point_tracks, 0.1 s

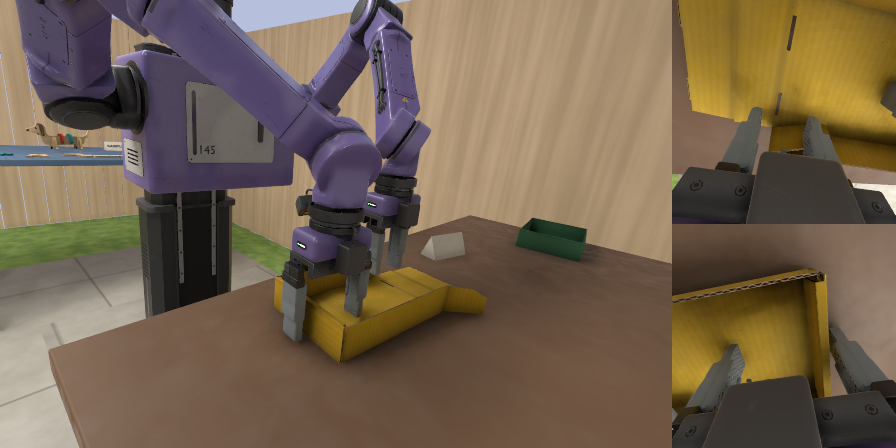R -14 123 442, -10 96 27, -75 10 -65, 93. L 83 68 575, -9 96 27, -76 11 -65, 46. Base. Camera 254, 10 -96 -27
0: (333.3, 229.3, 0.410)
1: (354.5, 303.6, 0.479)
2: (288.6, 327.5, 0.406)
10: (392.1, 194.1, 0.542)
11: (369.4, 265.5, 0.553)
12: (394.8, 258.4, 0.596)
base: (0.000, 0.000, 0.000)

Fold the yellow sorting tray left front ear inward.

0: (335.2, 236.3, 0.414)
1: (354.1, 310.2, 0.482)
2: (288.2, 333.1, 0.408)
10: (409.8, 183.2, 0.531)
11: (385.8, 256.1, 0.542)
12: (410.4, 249.7, 0.585)
base: (0.000, 0.000, -0.001)
